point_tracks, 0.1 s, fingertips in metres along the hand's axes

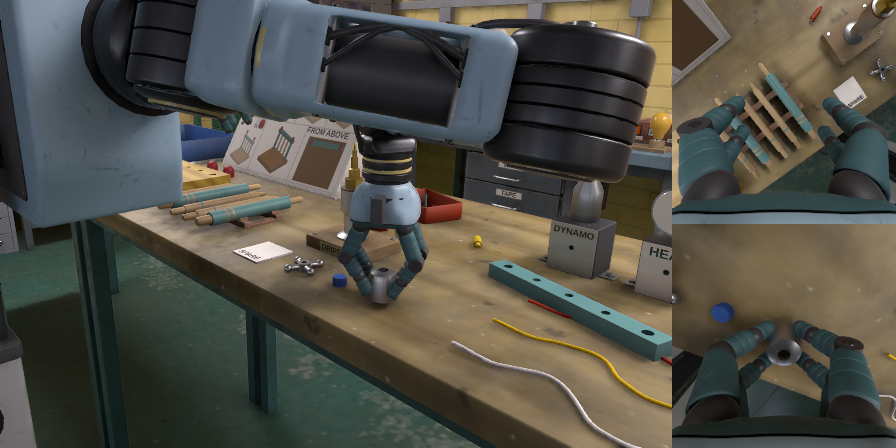R 60 74 732, -1 95 30, 96 9 -27, 17, tips 19 -17 130, 19 16 130, -19 17 130, -19 -17 130. L -172 -187 1010, 40 86 31, 9 30 -95, 81, tips 18 48 131, 19 -48 131, -19 -48 131, -19 48 131. Base. Camera 1174, 1 -95 -30
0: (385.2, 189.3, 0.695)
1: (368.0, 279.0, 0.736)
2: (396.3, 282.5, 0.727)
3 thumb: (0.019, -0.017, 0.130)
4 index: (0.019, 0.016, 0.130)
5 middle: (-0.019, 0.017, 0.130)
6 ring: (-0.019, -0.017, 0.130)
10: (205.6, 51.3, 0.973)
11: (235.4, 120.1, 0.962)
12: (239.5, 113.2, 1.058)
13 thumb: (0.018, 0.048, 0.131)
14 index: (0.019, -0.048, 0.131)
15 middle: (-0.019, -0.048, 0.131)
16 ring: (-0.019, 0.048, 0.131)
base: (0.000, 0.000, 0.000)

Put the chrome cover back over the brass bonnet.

0: (386.3, 158.8, 0.684)
1: (374.8, 252.3, 0.723)
2: (391.5, 254.1, 0.717)
3 thumb: (0.018, -0.010, 0.128)
4 index: (0.019, 0.008, 0.127)
5 middle: (-0.019, 0.007, 0.127)
6 ring: (-0.019, -0.008, 0.127)
10: (205.6, 51.3, 0.973)
11: (235.3, 120.1, 0.962)
12: (239.4, 113.2, 1.058)
13 thumb: (0.018, 0.049, 0.131)
14 index: (0.019, -0.049, 0.131)
15 middle: (-0.019, -0.049, 0.131)
